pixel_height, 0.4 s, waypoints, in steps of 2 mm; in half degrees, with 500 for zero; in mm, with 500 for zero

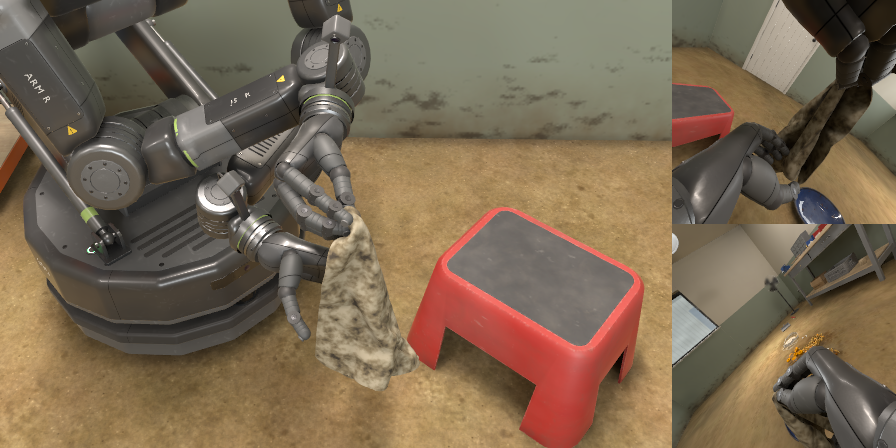R -4 499 507, 52 21 -83, -85 0 -53, 0, tips 14 43 125, 22 50 126, 6 50 126, -12 47 122, -28 49 109. L -30 680 504, 19 32 -93, -98 0 -20, 40, tips 15 -19 124, 21 -74 125, 4 -74 125, -13 -75 122, -28 -77 109. Camera 1103, -2 71 71, 100 3 0

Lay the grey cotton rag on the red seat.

R344216302t507543474i497474487m499486492r500500500l500501500 L321327210501511501499t500500500m499499501l500500500
